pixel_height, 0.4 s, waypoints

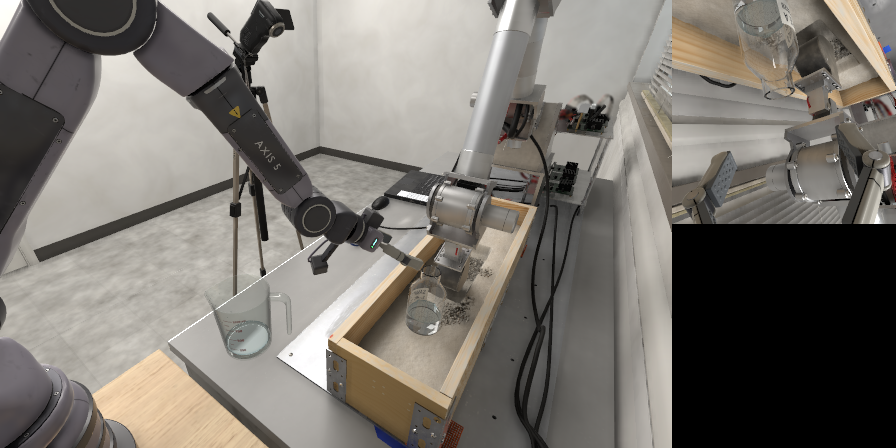R 110 310 465, 74 57 36, -44 0 90, 75. Camera 593, 0 49 87, 100 0 0

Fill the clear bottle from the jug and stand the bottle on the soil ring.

R397247291500500500500
